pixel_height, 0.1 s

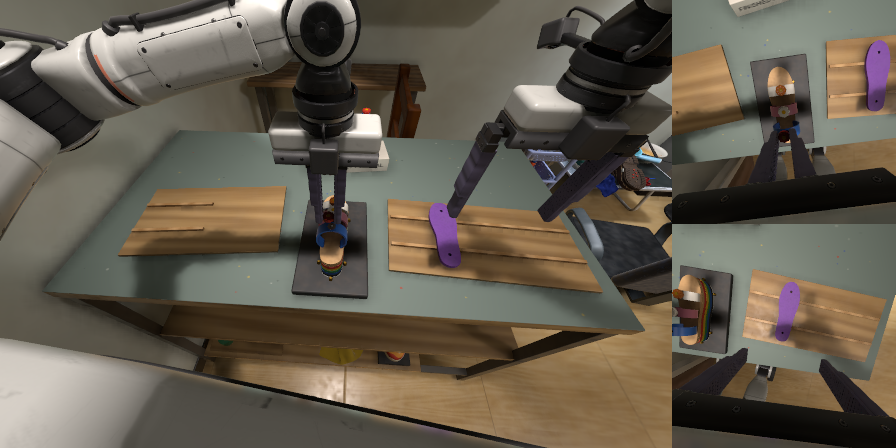R 248 274 246, 0 100 0, 100 0 -6, 128. L -13 314 271, -1 100 0, 100 1 -5, 20. Base. Head 10 52. Camera 469, 0 78 62, 100 0 0

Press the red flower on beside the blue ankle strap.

R500208196 L330215153500500499480 E500500
